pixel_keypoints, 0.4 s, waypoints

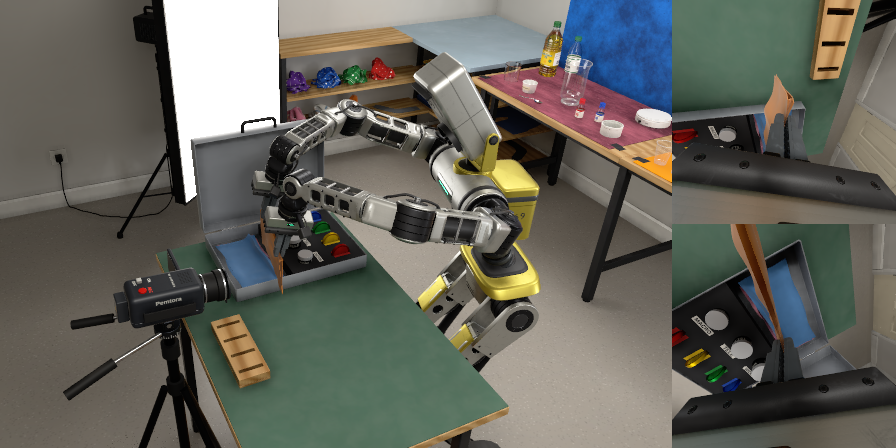R -191 -29 1763, -29 77 58, -93 -9 -35, 4. L -142 68 1616, -27 76 58, -94 -9 -32, 3. Base. Camera 1130, 3 -84 -54

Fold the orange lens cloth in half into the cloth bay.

R425423524415475521404473517 L444471534422523524433525529 B500500500
